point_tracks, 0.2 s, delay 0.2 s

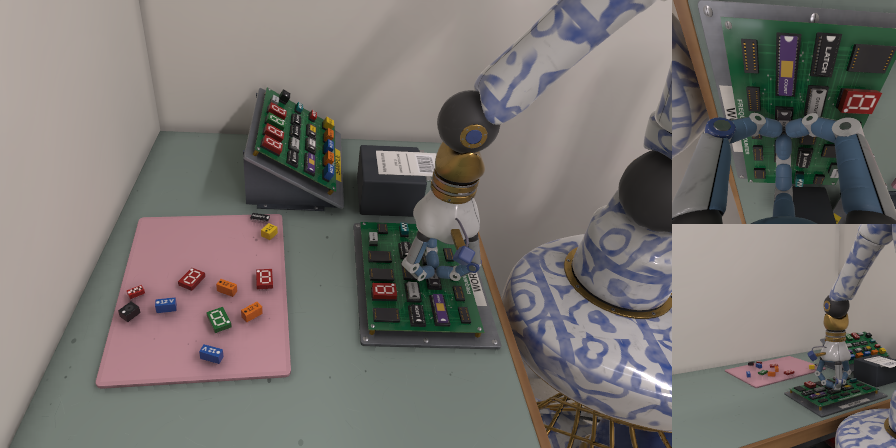R 146 73 812, -5 78 63, -90 -32 31, 7, tips 0 -11 133, 9 6 133, -11 6 133. Base. Camera 594, 6 -77 -63
0: (447.6, 207.7, 0.737)
1: (441.4, 274.7, 0.808)
2: (424.2, 268.5, 0.816)
3: (0.000, -0.011, 0.133)
4: (0.009, 0.006, 0.133)
5: (-0.011, 0.006, 0.133)
base: (0.000, 0.000, 0.000)

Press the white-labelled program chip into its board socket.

0: (446.7, 211.2, 0.740)
1: (438.4, 276.7, 0.813)
2: (425.7, 272.1, 0.819)
3: (0.000, -0.007, 0.131)
4: (0.004, 0.003, 0.130)
5: (-0.005, 0.003, 0.130)
